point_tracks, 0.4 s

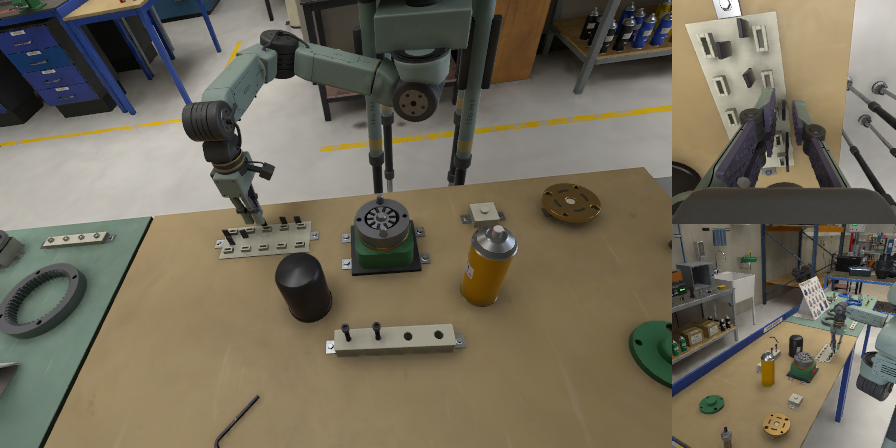R -188 -25 792, 15 64 75, 13 -77 63, 17. Base. Camera 600, -15 -65 -75
0: (234.7, 173.5, 0.702)
1: (251.7, 218.4, 0.780)
2: (256.2, 206.5, 0.804)
base: (0.000, 0.000, 0.000)

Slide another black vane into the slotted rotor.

0: (236.1, 176.0, 0.708)
1: (253.9, 217.5, 0.792)
2: (256.2, 211.1, 0.804)
